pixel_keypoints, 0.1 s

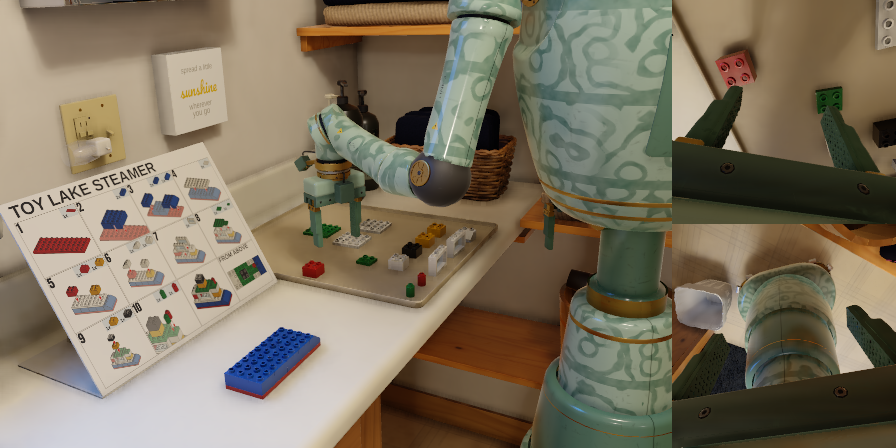R 498 34 1350, 5 94 34, 99 -8 10, 110. L 2 22 1271, 5 94 34, 84 -22 49, 75. Base. Camera 522, -5 -94 -34

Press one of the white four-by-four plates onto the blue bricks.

R743440500 L502416533521493536487512528 B500500500
